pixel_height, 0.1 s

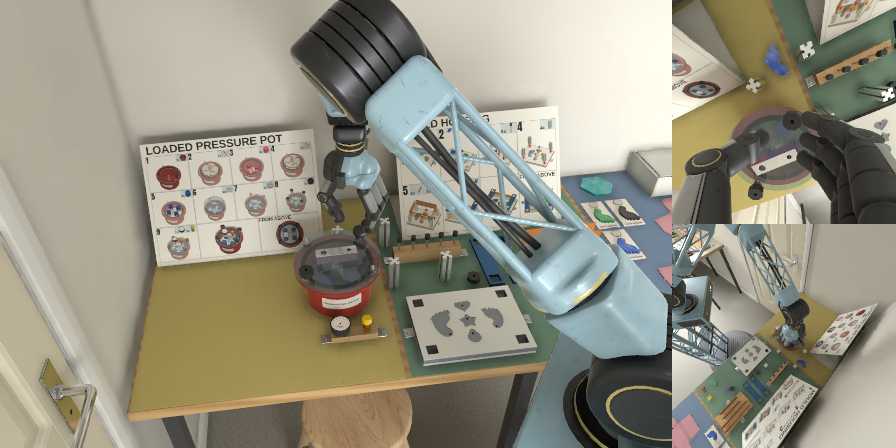R 3 796 989, 0 100 0, 93 0 -37, 39, tips 0 -32 176, 30 30 178, 0 31 178, -30 30 178. Camera 974, -3 64 77, 100 4 0

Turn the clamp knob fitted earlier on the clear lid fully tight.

R345220182500457500499t500500500i500500500m500498500r500500500
